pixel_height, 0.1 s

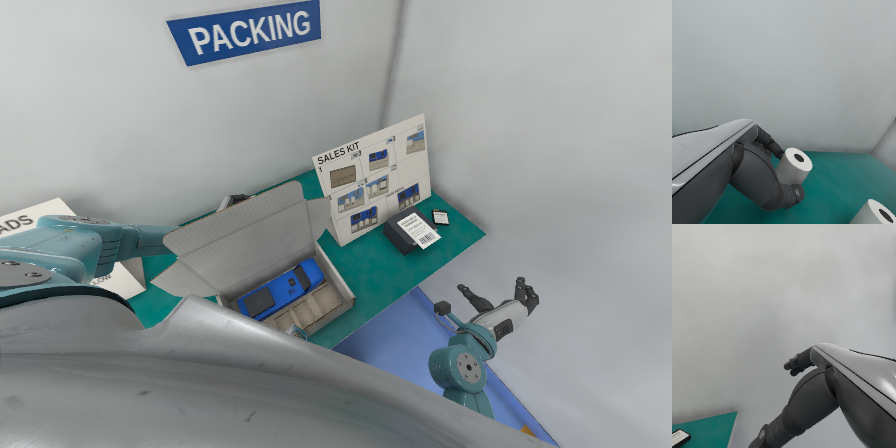R 352 496 182, 30 50 81, 90 -43 -6, 96, tips 15 -12 123, 21 106 124, 4 106 125. L -286 603 516, 81 39 43, 44 5 -89, 21, tips 15 -21 124, 16 -71 125, 6 -44 65. Base. Head 20 54. Camera 649, 0 81 58, 100 0 0

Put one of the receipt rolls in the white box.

R490285152 L250201074504510509485t500488498i501512497m500500498 B500500500
